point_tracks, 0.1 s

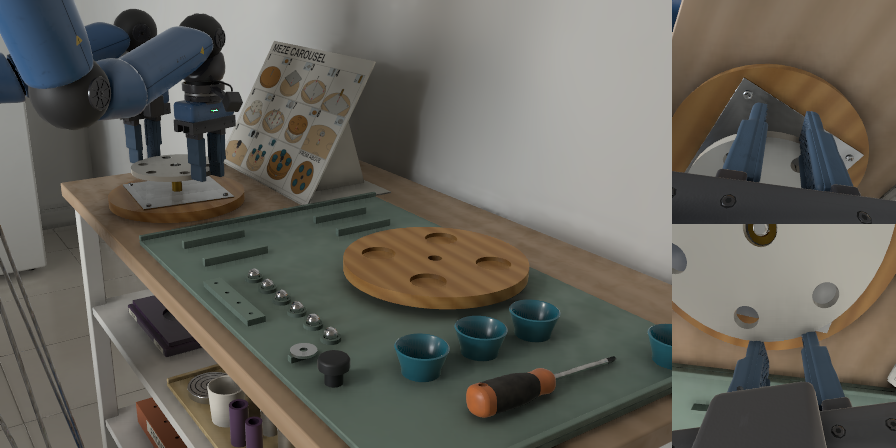R -219 -90 1303, 0 95 33, 63 -25 74, 31. L -353 -128 1409, -1 94 34, 62 -26 74, 30. Base. Camera 429, 0 -94 -34
0: (203.1, 100.1, 1.264)
1: (195.5, 173.2, 1.284)
2: (217.8, 167.3, 1.322)
10: (139.0, 89.1, 1.369)
11: (154.8, 151.4, 1.428)
12: (133.2, 156.7, 1.391)
base: (0.000, 0.000, 0.000)

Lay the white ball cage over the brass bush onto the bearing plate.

0: (201.6, 100.4, 1.267)
1: (193.4, 172.9, 1.291)
2: (215.5, 166.9, 1.327)
10: (139.8, 90.0, 1.368)
11: (156.5, 152.7, 1.424)
12: (134.9, 157.8, 1.389)
